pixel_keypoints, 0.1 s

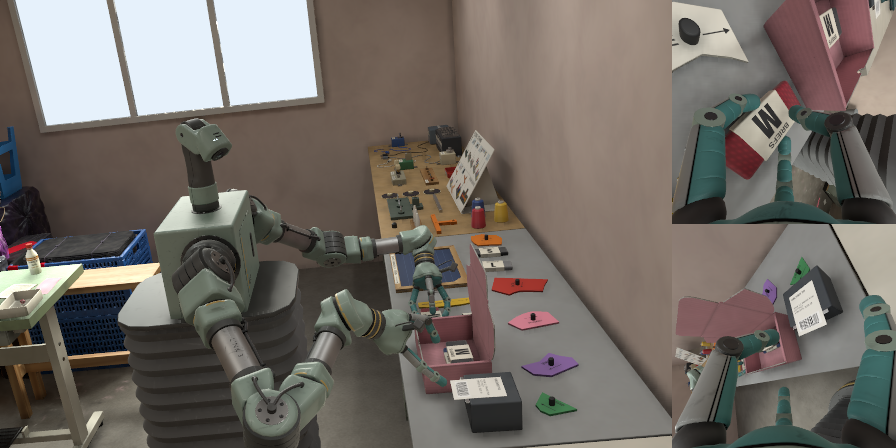R 201 258 1421, 80 35 49, -43 90 5, 117, tips 0 -15 146, 80 46 142, -80 47 142. L 276 253 1918, 7 86 -51, -8 -51 -86, 47, tips 0 15 146, 35 -19 149, -35 -19 148. Base. Camera 934, -11 -94 -32

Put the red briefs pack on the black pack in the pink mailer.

R550656500606638500580720500t500500500i500500500m501499500 L586554501592604505594613498t500500500i495501499m506501499 B500500500
